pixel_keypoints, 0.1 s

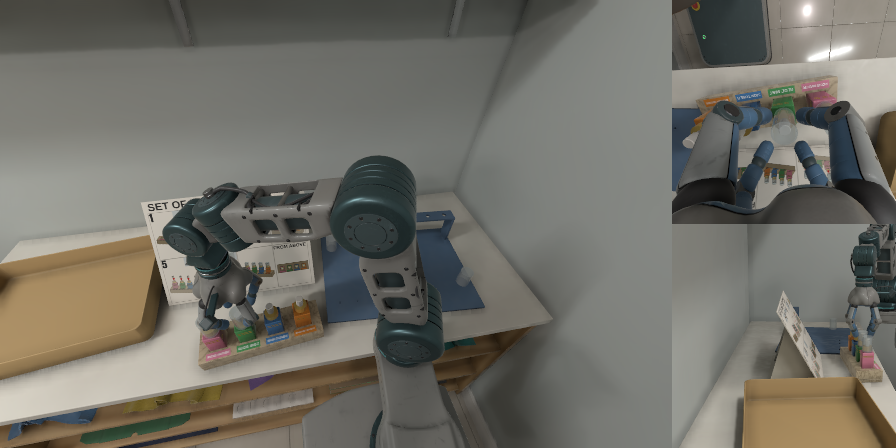R -221 195 610, 0 73 69, -79 -42 45, 50, tips 0 -34 157, 34 0 158, 0 35 157, -34 0 157. Base. Camera 716, 0 -72 -70

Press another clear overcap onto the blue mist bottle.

R391560492416625490395596495t500500500i500500500m500501500r499500500 B500500500
